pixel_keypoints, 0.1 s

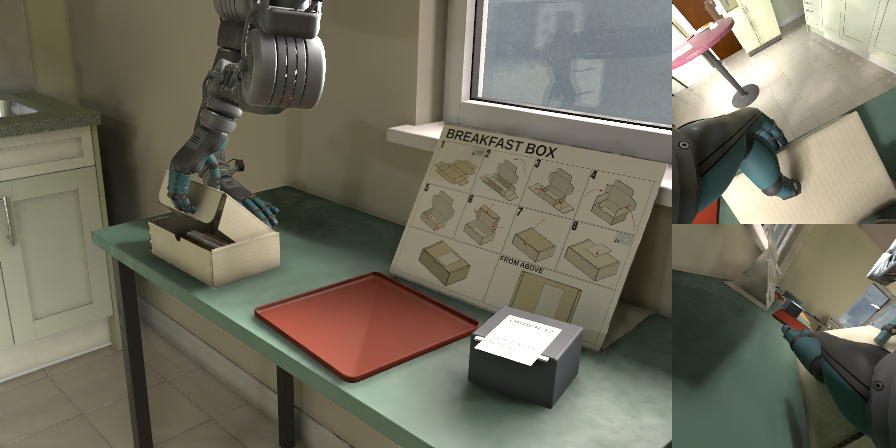R -184 28 1492, 20 98 7, 57 -6 -82, 29, tips 55 104 75, 26 143 97, 4 153 102, -16 145 98. L -259 -52 1315, 7 82 56, 73 -43 54, 57, tips 15 -10 124, 21 -81 125, 4 -82 125, -13 -79 121. Base. Camera 1330, 0 -94 -33

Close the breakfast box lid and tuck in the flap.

R402436499407518501420517498t500500500i500500500m500500500r496500500 L356378508381452505351474507t500499500i500501500m500500500r501500500 B500500500
